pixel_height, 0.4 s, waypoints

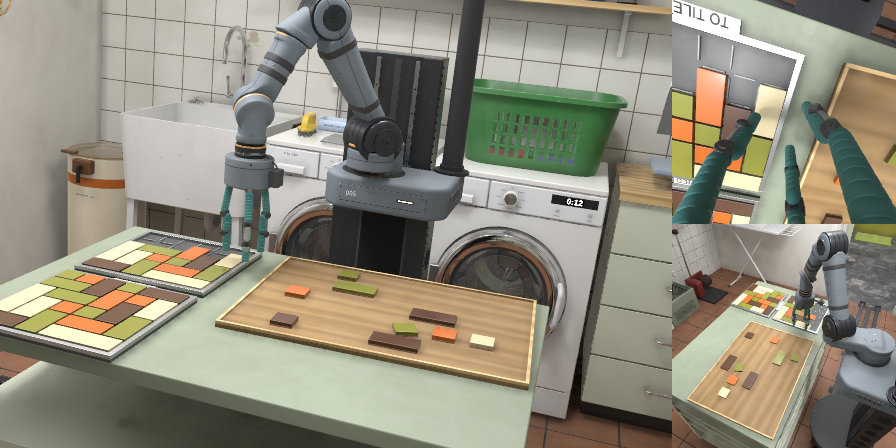R -145 525 1588, 0 100 0, 76 0 65, 68. Camera 573, 3 27 96, 100 -9 0

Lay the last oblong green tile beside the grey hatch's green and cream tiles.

R309256058500530500503
